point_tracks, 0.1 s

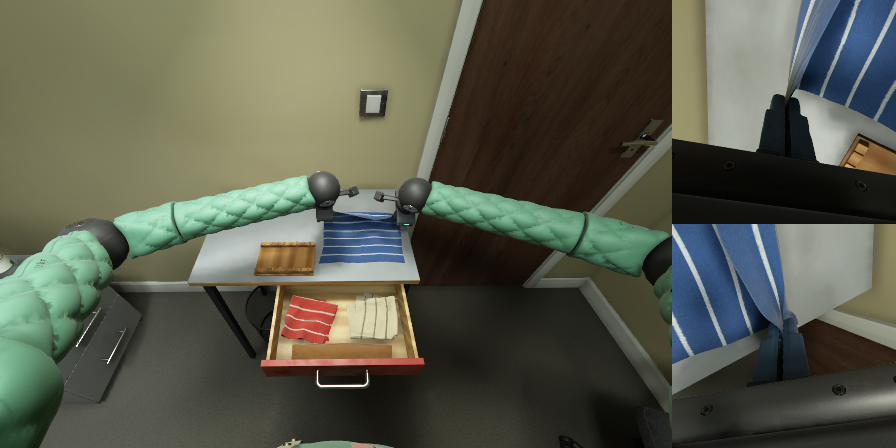R 206 -31 920, 0 22 98, 0 -98 22, 2. L -33 -43 901, 0 22 98, 0 98 -22, 2. Base. Head 0 46. Camera 1516, 0 -69 -72
0: (405.9, 203.5, 0.803)
1: (396.9, 216.9, 0.918)
2: (396.6, 210.5, 0.923)
10: (323.4, 198.5, 0.784)
11: (324.9, 213.0, 0.899)
12: (324.9, 206.6, 0.904)
base: (0.000, 0.000, 0.000)
head: (-0.001, 0.800)

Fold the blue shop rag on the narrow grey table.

0: (406.3, 209.9, 0.799)
1: (397.0, 220.3, 0.916)
2: (396.8, 214.3, 0.919)
10: (323.3, 207.1, 0.777)
11: (324.8, 218.5, 0.894)
12: (324.8, 212.4, 0.897)
